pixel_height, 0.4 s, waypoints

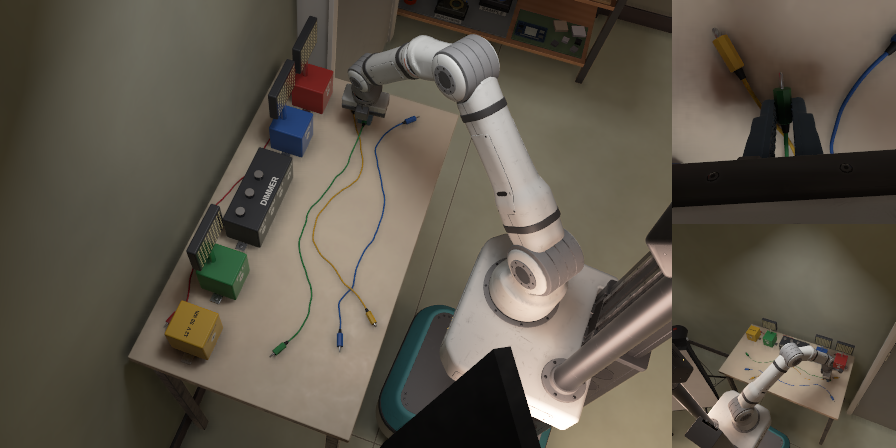R 122 1378 1055, 5 99 16, 96 -1 -28, 13. Base. Camera 1416, 3 88 47, 100 -3 0

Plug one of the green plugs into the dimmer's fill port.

R356126064499467501487 B500500500
